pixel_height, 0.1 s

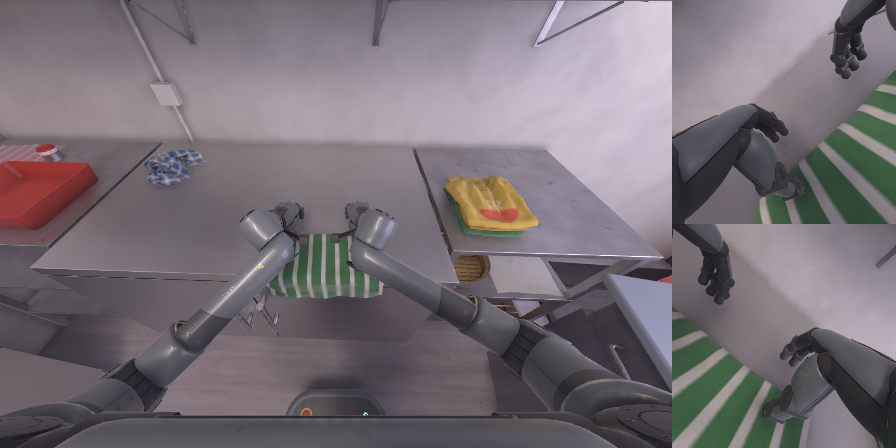R 53 527 454, -2 97 23, -12 -24 96, 69, tips 18 3 124, 27 89 125, 6 88 124, -16 89 121. L -127 528 454, 2 97 24, -15 24 -96, 70, tips 17 -2 123, 27 -88 125, 6 -89 125, -16 -89 121. Base. Head 0 49. Camera 555, 0 75 66, 100 0 0

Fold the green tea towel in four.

R352220024501499500497t500502500i500500500m500500500r500500500 L295220024501500500497t500496500i500500500m500501500r500500500 E499500
